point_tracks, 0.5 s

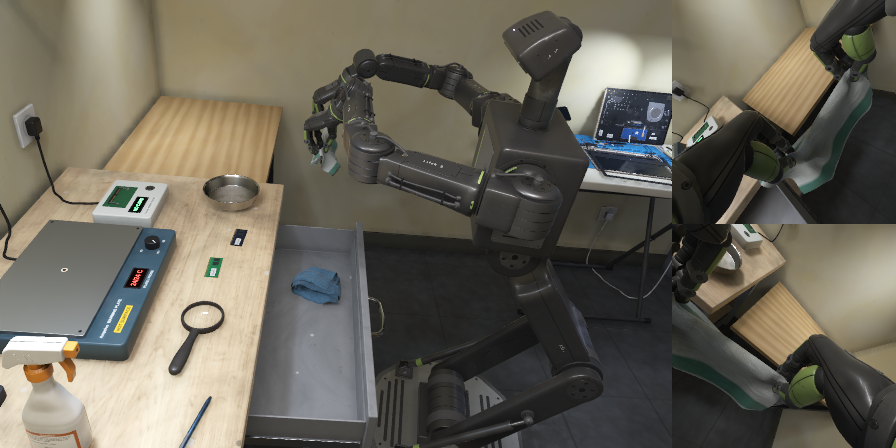R -38 -314 1590, -10 74 66, -99 -7 -8, 1, tips 15 31 124, 21 47 124, 4 47 126, -13 47 122, -28 49 109. L -42 -215 1442, -4 76 65, 88 33 -34, 0, tips 16 -34 124, 21 -49 125, 3 -47 125, -13 -47 121, -27 -49 109. Base. Camera 876, 10 -83 -56
0: (326.4, 85.8, 1.511)
1: (326.1, 121.8, 1.591)
2: (319.4, 121.2, 1.589)
3: (0.015, 0.031, 0.124)
4: (0.021, 0.047, 0.124)
5: (0.004, 0.047, 0.126)
6: (-0.013, 0.047, 0.122)
7: (-0.028, 0.049, 0.109)
10: (320.9, 107.8, 1.364)
11: (323.1, 147.5, 1.438)
12: (316.9, 145.5, 1.445)
13: (0.016, -0.034, 0.124)
14: (0.021, -0.049, 0.125)
15: (0.003, -0.047, 0.125)
16: (-0.013, -0.047, 0.121)
17: (-0.027, -0.049, 0.109)
base: (0.000, 0.000, 0.000)

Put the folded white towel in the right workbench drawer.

0: (326.0, 85.9, 1.511)
1: (325.7, 121.8, 1.591)
2: (319.2, 121.3, 1.590)
3: (0.021, 0.076, 0.100)
4: (0.017, 0.023, 0.110)
5: (0.005, 0.035, 0.118)
10: (320.5, 107.9, 1.364)
11: (322.8, 147.7, 1.438)
12: (316.6, 145.7, 1.445)
13: (0.021, -0.077, 0.099)
14: (0.017, -0.023, 0.111)
15: (0.006, -0.035, 0.118)
17: (-0.027, -0.050, 0.109)
base: (-0.068, 0.087, 0.018)
